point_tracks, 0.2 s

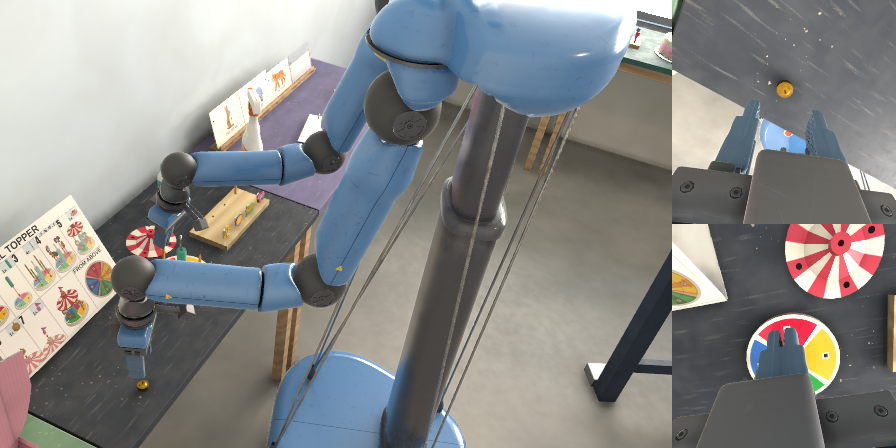R -400 38 1555, -34 67 66, 38 -54 75, 3. L -373 260 1293, -14 75 64, 0 -65 76, 46. Base. Camera 1141, 12 -77 -62
0: (169.7, 203.3, 1.475)
1: (157.6, 242.3, 1.546)
2: (163.4, 236.6, 1.563)
10: (136.0, 317.2, 1.216)
11: (143.0, 345.5, 1.318)
12: (135.4, 373.1, 1.268)
base: (0.000, 0.000, 0.000)

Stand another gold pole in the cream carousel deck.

0: (170.1, 207.3, 1.484)
1: (158.5, 245.8, 1.555)
2: (163.6, 240.8, 1.570)
10: (136.1, 317.1, 1.216)
11: (143.1, 345.4, 1.318)
12: (135.5, 373.0, 1.268)
